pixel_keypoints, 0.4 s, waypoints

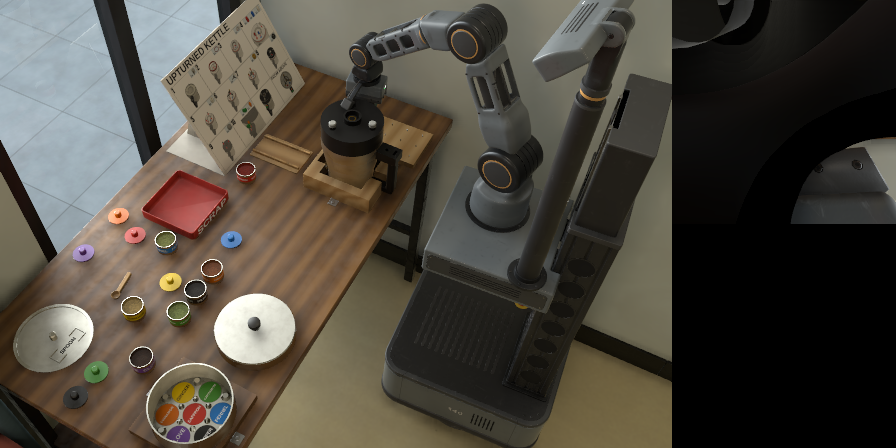R 78 -303 1906, 0 62 78, -94 -26 21, 28. Base. Camera 1420, 0 -62 -78

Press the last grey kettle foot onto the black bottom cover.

R529302526536355525519349525 B500500500
